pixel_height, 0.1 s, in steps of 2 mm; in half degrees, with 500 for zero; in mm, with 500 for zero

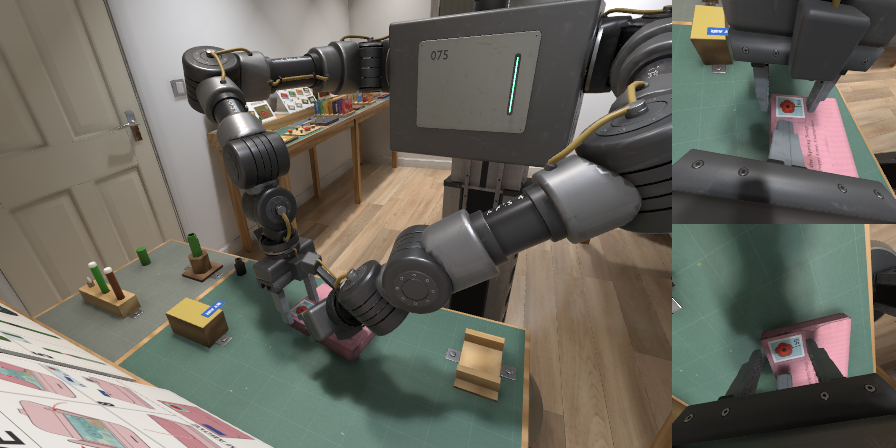R -103 428 495, 13 99 -6, 63 -4 78, 60. L -74 425 460, -49 66 57, 76 0 65, 0. Camera 1265, -4 46 89, 100 8 0

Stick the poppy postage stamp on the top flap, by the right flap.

R298307417500500500500 L315320415499500498500
